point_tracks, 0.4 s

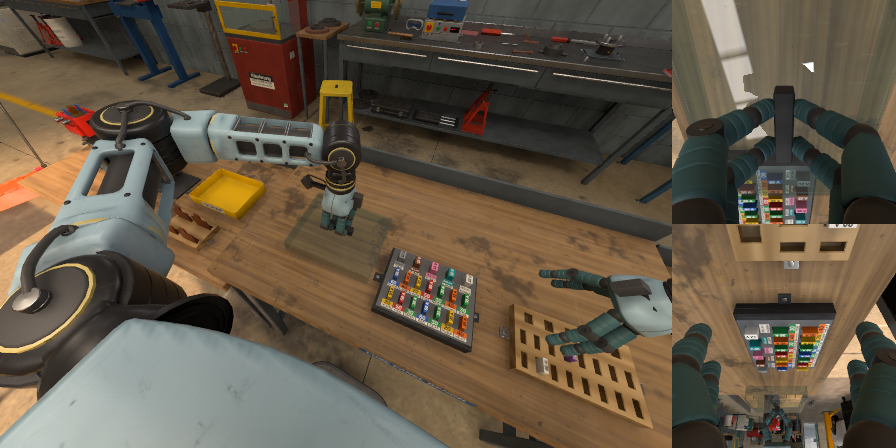R 411 158 415, -41 39 82, -41 72 -55, 112, tips 18 -66 131, 19 66 131, -19 66 131, -19 -66 131. L 9 2 559, 0 60 80, 43 -72 55, 9, tips 19 12 130, 19 -13 130, -19 -12 130, -19 13 130. Base. Camera 585, 0 -61 -79
0: (661.3, 301.5, 0.316)
1: (552.5, 277.7, 0.451)
2: (562.1, 344.6, 0.378)
3: (0.018, -0.066, 0.131)
4: (0.019, 0.066, 0.131)
5: (-0.019, 0.066, 0.131)
6: (-0.019, -0.066, 0.131)
10: (339.4, 189.0, 0.463)
11: (340.8, 219.8, 0.566)
12: (336.0, 228.1, 0.551)
13: (0.019, 0.012, 0.130)
14: (0.019, -0.013, 0.130)
15: (-0.019, -0.012, 0.130)
16: (-0.019, 0.013, 0.130)
base: (0.000, 0.000, 0.000)

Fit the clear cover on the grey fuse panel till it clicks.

0: (710.5, 310.0, 0.296)
1: (581.2, 282.6, 0.431)
2: (597.4, 354.4, 0.358)
4: (0.019, 0.065, 0.131)
5: (-0.019, 0.065, 0.131)
10: (391.8, 209.8, 0.427)
11: (382.8, 240.0, 0.528)
12: (380.2, 246.6, 0.517)
13: (0.019, -0.016, 0.113)
14: (0.019, 0.029, 0.097)
15: (-0.019, 0.030, 0.097)
16: (-0.019, -0.028, 0.098)
